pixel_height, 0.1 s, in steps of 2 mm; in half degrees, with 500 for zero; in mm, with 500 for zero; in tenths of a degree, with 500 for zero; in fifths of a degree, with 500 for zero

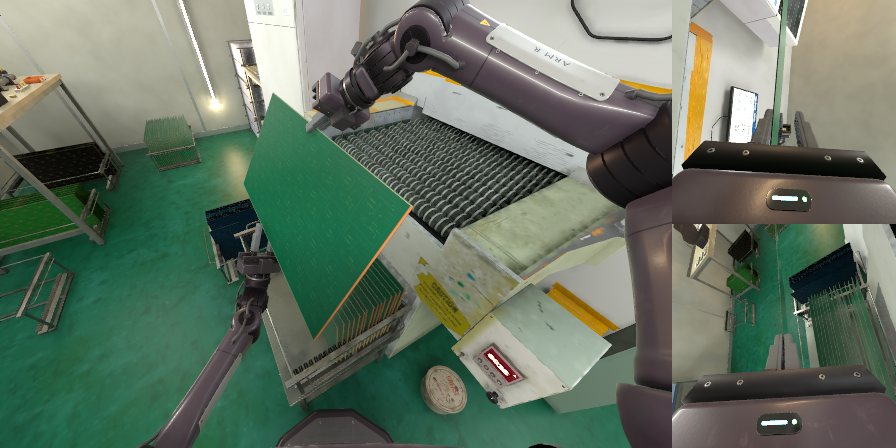R -52 202 514, -66 64 39, 75 53 40, 1. L -191 445 434, 19 -74 64, -74 -53 -41, 30. Base. Head -2 44. Camera 1320, 0 70 71, 100 0 0

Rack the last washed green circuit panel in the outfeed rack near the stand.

R312126560499500501499 L264230434500500500510 B500500500
